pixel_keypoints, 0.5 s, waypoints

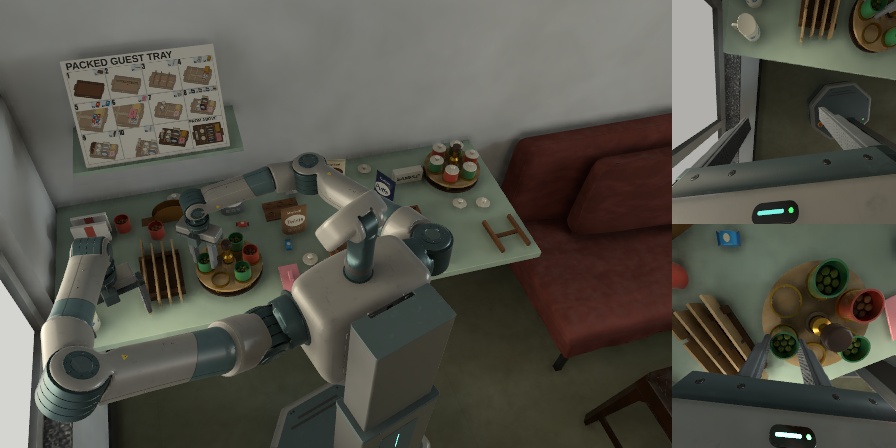R -406 115 1854, -4 66 75, 94 28 -19, 48. L -527 234 1457, -3 66 75, 84 -38 37, 128. Base. Camera 1558, 4 -66 -75

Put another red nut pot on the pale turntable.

R365517500358548501380559500 L273599500314621500255661500 B500500500
